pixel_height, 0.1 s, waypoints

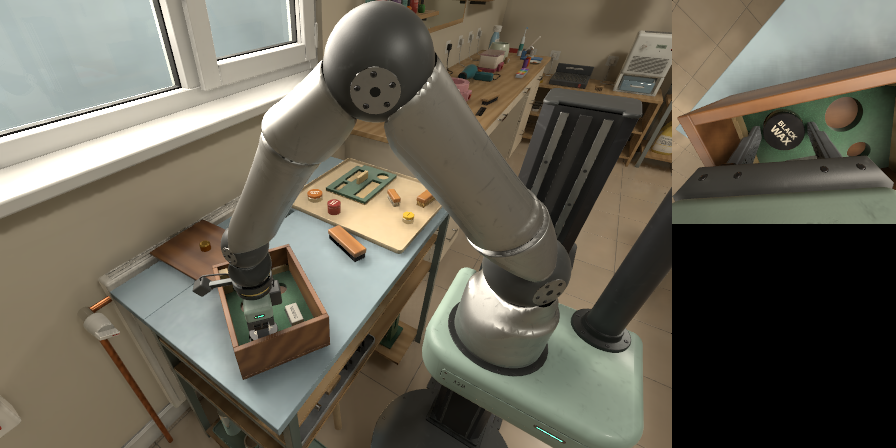R -152 590 440, 0 100 0, -30 0 95, 66. Base. Camera 625, 0 60 80, 100 1 0

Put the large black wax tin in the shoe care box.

R262328035500500500495 B499500500
